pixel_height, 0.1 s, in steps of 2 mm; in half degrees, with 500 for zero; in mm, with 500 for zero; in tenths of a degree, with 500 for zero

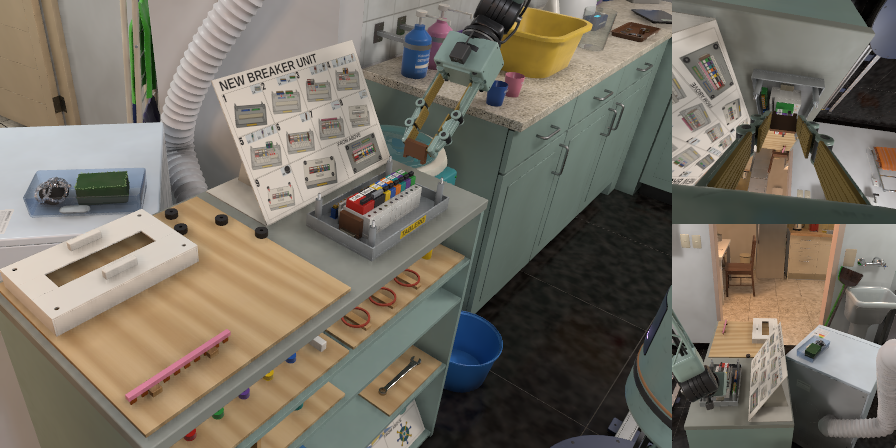R 218 540 1159, -46 70 -55, 76 -1 -65, 50. Base. Camera 1511, 3 55 83, 100 -6 0

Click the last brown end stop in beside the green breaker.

R421151471501500499490 B500500500
